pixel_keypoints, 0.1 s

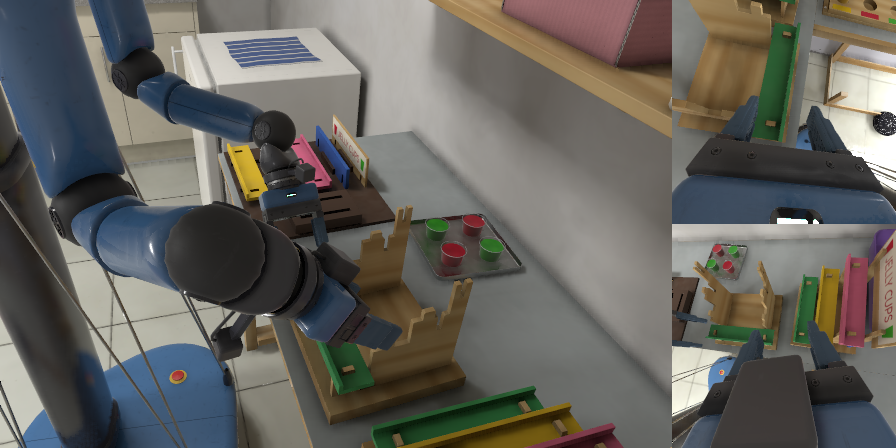R 32 98 574, 56 34 76, 56 52 -65, 64. L -58 59 902, 22 97 -4, -93 20 -30, 69. Base. Camera 738, 5 -80 -60

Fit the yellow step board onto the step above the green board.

R461591500506598500553670500 L439425536430530539477515537 B500500500
